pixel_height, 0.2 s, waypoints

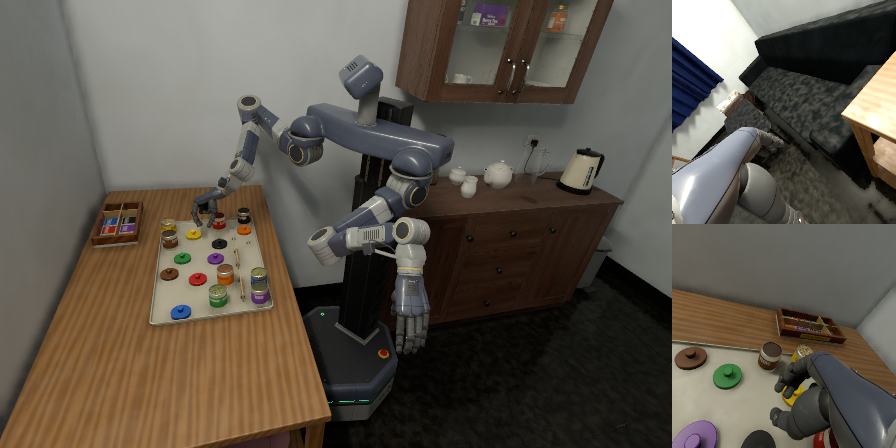R -404 726 1174, -6 95 -30, -99 -2 12, 18, tips 15 30 125, 24 64 125, 6 64 125, -10 40 66, -21 39 60. L 209 671 669, 0 100 0, -2 0 100, 96, tips 15 12 123, 21 -106 124, 4 -106 125, -13 -107 122, -28 -104 102. Base. Camera 817, 4 50 86, 100 -9 0

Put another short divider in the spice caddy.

R215226090497482499501t500500500i500500500m500500500r500500499l500500500 L397328146 B500500500
